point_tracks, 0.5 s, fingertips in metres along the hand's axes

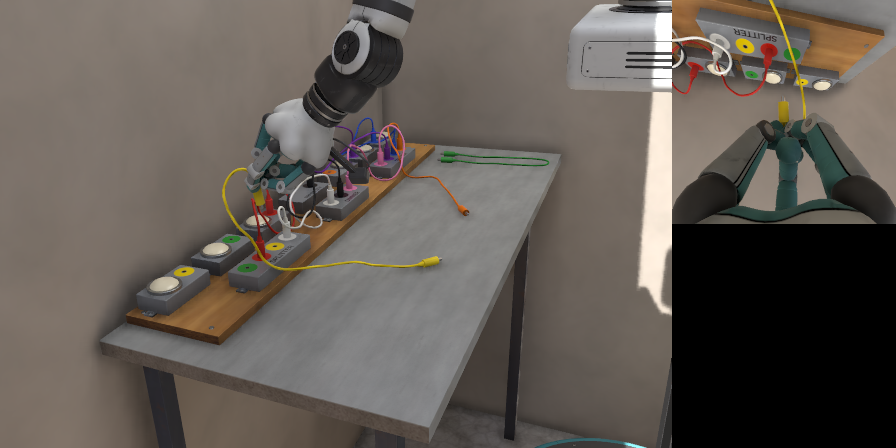R -110 -59 924, -59 60 54, -78 -26 -57, 19, tips 0 21 113, -5 6 130, 5 8 145, 15 -16 87, -9 -2 145. Base. Camera 473, -5 -92 -38
0: (306.2, 126.1, 0.860)
1: (270.5, 186.5, 0.935)
2: (247.8, 178.5, 0.913)
3 thumb: (0.000, 0.021, 0.113)
4 index: (-0.005, 0.006, 0.130)
5 middle: (0.005, 0.008, 0.145)
6 ring: (0.015, -0.016, 0.087)
7 little: (-0.009, -0.002, 0.145)
base: (0.000, 0.000, 0.000)

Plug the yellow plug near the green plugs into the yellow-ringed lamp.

0: (235.0, 185.6, 0.881)
1: (201.9, 235.4, 0.958)
2: (179.0, 225.4, 0.938)
3 thumb: (0.000, 0.027, 0.104)
4 index: (-0.015, 0.005, 0.119)
5 middle: (-0.003, 0.002, 0.140)
6 ring: (0.012, -0.017, 0.093)
7 little: (0.000, 0.003, 0.138)
